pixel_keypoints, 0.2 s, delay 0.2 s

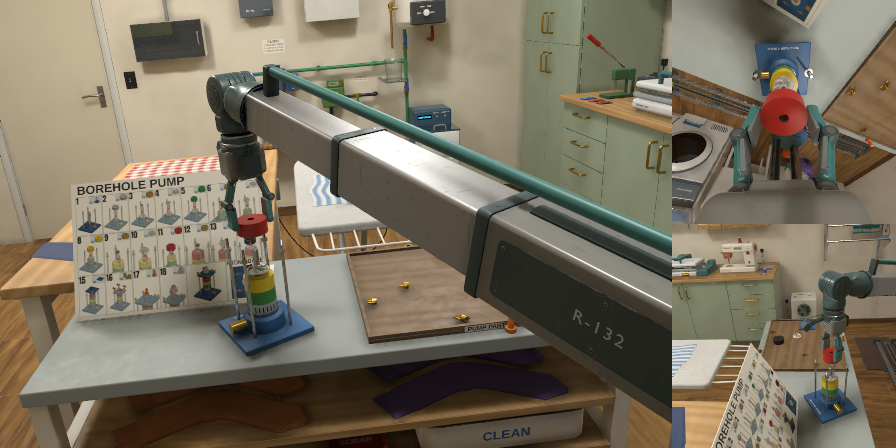R -157 -10 1064, 8 94 34, 84 -25 48, 56. Camera 581, -8 -93 -35

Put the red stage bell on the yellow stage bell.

R406406504397507505432493503
